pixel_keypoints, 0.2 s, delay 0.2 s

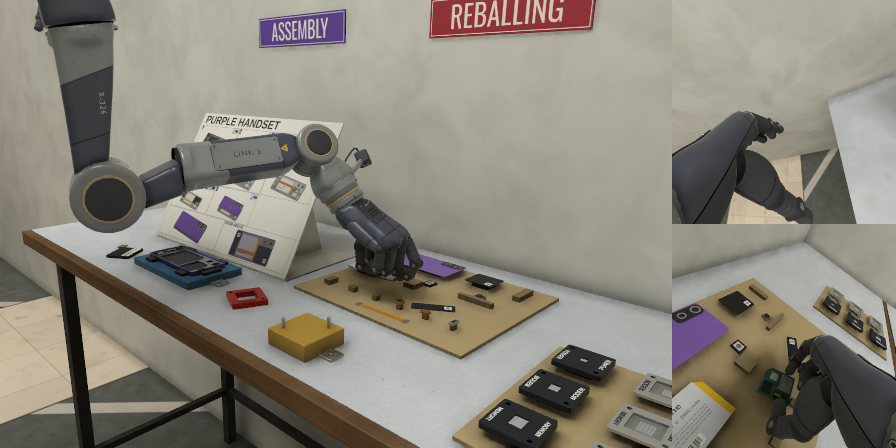R 83 89 861, 9 92 39, 82 16 -55, 20, tips 17 22 107, 17 70 108, 6 44 63, -10 42 56, -22 40 52. L -607 -434 1195, -1 97 25, -40 22 -89, 96, tips 15 12 123, 21 -106 124, 4 -106 125, -13 -107 122, -28 -104 102. Base. Camera 335, 1 -97 -25

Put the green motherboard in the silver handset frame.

R499445483500550476513555484t500506498i501493497m500500500r500501499l500500500 L221131500205204500249211500 B500500500
